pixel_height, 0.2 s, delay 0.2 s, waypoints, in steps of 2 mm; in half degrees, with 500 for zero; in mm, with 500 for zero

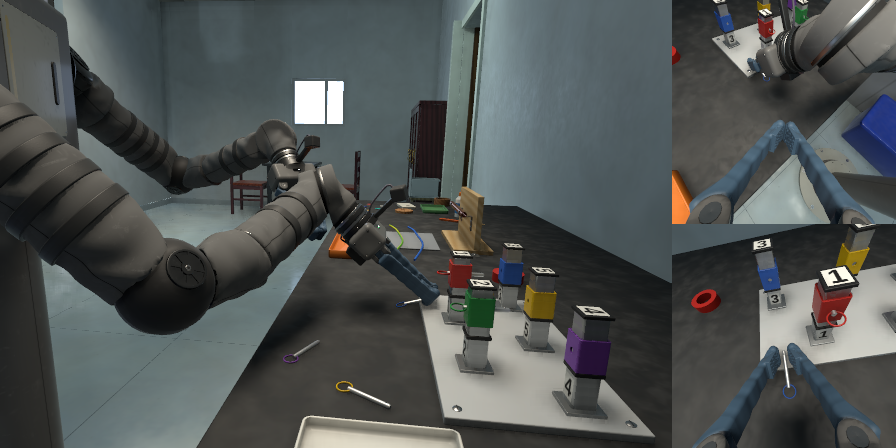R 163 254 681, 74 66 -9, -12 0 -99, 12. L -34 180 805, 39 71 -59, -83 -1 -56, 0. Camera 1103, 0 20 98, 100 -2 0

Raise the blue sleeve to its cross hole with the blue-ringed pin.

R419290425498500482500 L316231462
